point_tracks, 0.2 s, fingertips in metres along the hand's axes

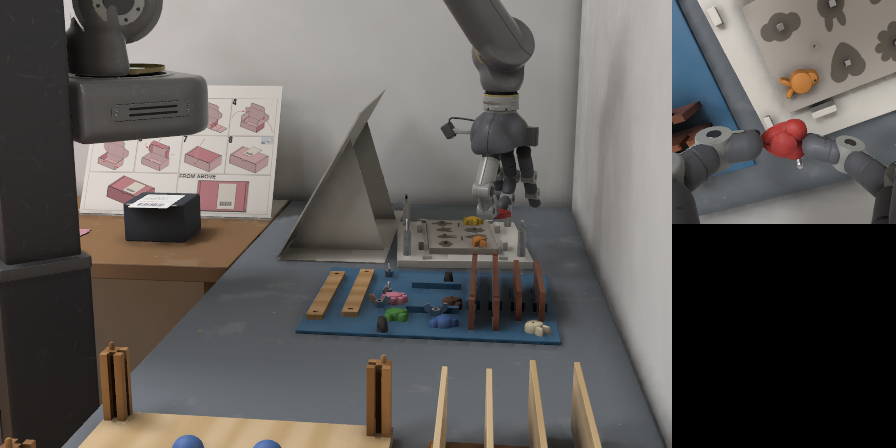R 275 -19 1644, 1 97 25, 49 -22 84, 31, tips 0 -29 158, 30 113 167, 0 25 160, -30 112 167. Base. Camera 453, -1 -97 -23
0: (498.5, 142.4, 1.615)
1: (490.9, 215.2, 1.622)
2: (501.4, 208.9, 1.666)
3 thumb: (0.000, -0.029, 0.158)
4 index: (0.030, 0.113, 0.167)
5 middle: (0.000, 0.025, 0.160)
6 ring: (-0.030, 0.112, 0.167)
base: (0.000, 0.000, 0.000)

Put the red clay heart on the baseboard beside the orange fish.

0: (489.1, 147.8, 1.650)
1: (480.8, 217.6, 1.668)
2: (495.7, 214.2, 1.690)
3 thumb: (0.000, -0.028, 0.157)
4 index: (0.030, 0.117, 0.164)
5 middle: (0.000, 0.022, 0.159)
6 ring: (-0.030, 0.117, 0.163)
